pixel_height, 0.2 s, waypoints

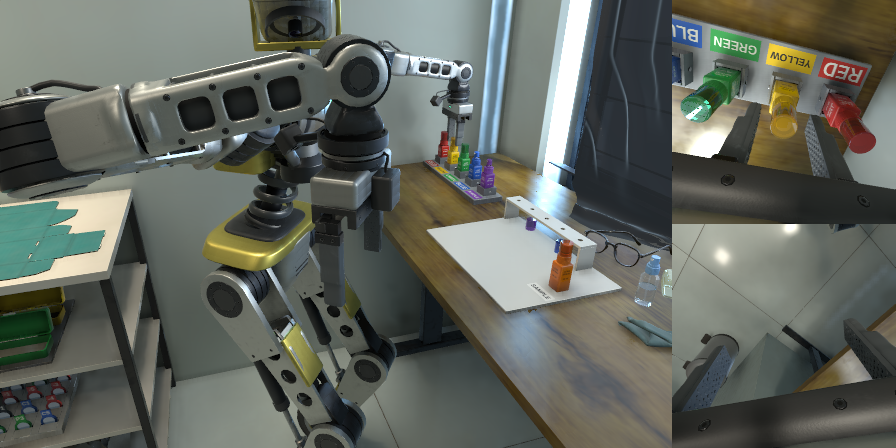R 12 281 471, 0 100 0, 38 0 92, 110. L 361 455 1516, 0 100 0, -25 0 97, 44. Base. Camera 569, -2 44 90, 100 3 0

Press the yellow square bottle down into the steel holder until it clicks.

R354264287 L454139112500500500500 B500500500
